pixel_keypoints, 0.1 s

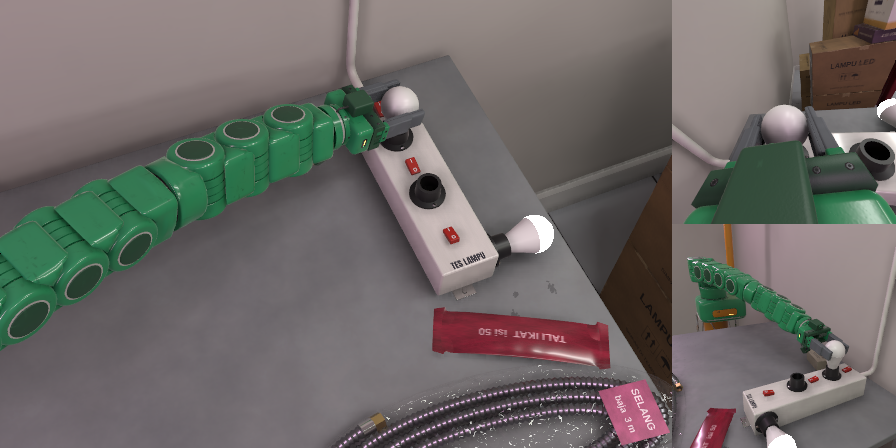R 105 -189 1626, 82 -31 47, 53 72 -44, 59. Camera 2169, 3 -53 -84

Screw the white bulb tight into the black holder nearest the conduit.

R497336505555293500575345500
